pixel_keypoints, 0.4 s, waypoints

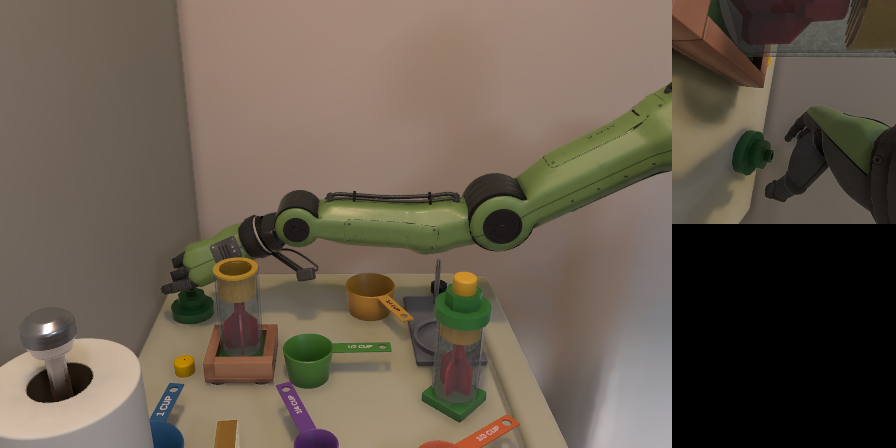R -233 89 993, -55 28 79, -73 28 -62, 48, tips 15 4 124, 15 90 125, 6 44 74, -10 41 66. Base. Camera 553, 0 -91 -41

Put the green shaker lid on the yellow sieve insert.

R388583514370599505346613520t500516500i500484500m500500500r500500500 B500500500
